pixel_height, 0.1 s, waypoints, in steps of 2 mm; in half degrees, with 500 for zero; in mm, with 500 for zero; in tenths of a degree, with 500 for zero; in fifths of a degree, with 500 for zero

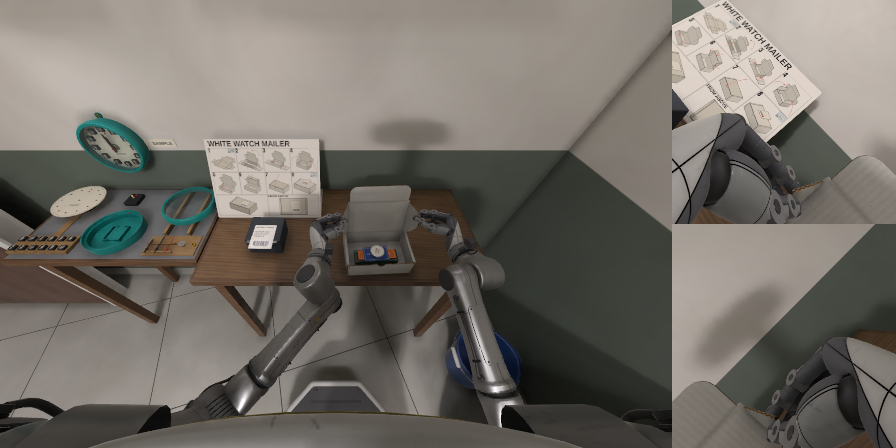R 261 515 480, -77 18 61, 62 0 79, 0, tips 17 41 134, 26 57 136, 6 55 134, -12 51 131. L 16 517 468, 71 18 69, 70 0 -72, 0, tips 17 -42 134, 25 -58 136, 7 -57 134, -11 -53 131. Base. Head 0 49. Camera 1479, 0 75 66, 100 0 0

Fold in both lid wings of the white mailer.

R417217481500498500500t500500500i500501500 L343220480500501500500t500501501i501500500r500500500 B500500501 E499500
